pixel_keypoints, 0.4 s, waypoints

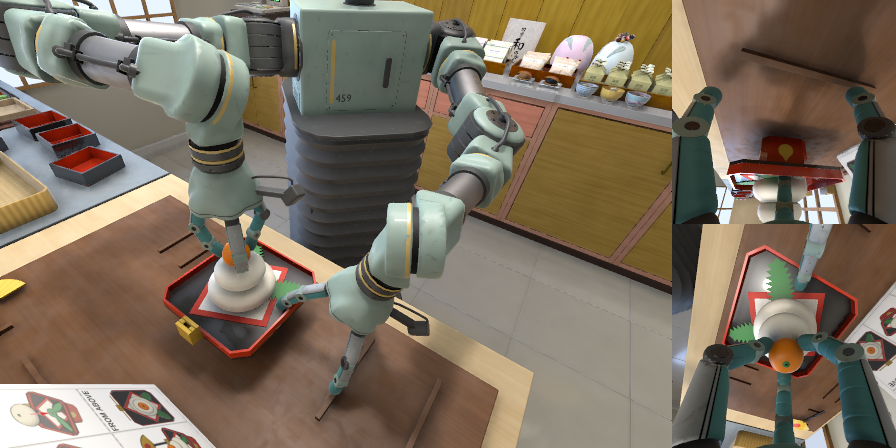R -147 40 493, -5 77 64, -62 47 -62, 33, tips 0 -22 146, 24 12 146, -22 12 146. L -11 165 518, -40 62 67, 14 76 -63, 142, tips 0 82 147, 71 -41 147, -72 -40 147. Base. Camera 515, 5 -77 -63

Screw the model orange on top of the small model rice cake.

R388436499414541461389535537t500526485i464483476m534480476 L527599506500733511487591501m506502502 B500500499
